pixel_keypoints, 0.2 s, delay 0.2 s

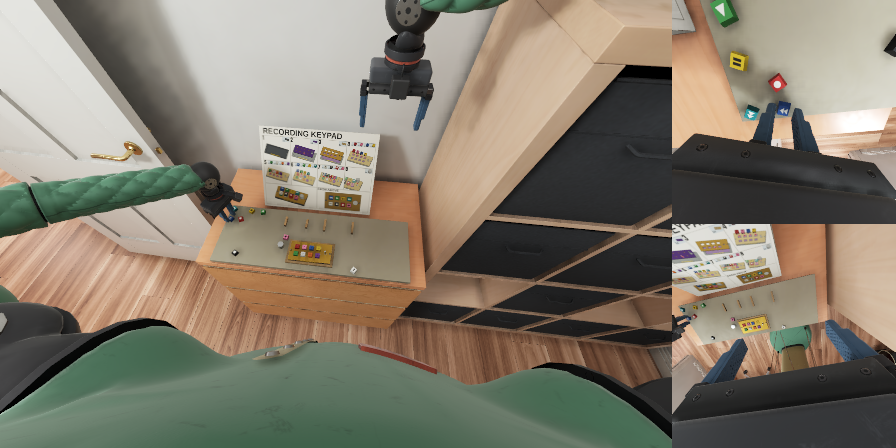R 120 -229 556, 0 55 84, 100 8 -5, 110. L -400 -31 926, 0 55 84, -44 75 -49, 24. Camera 803, 0 -54 -84

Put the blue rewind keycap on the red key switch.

R564260500523344500581349500 L381459515391494516397485510
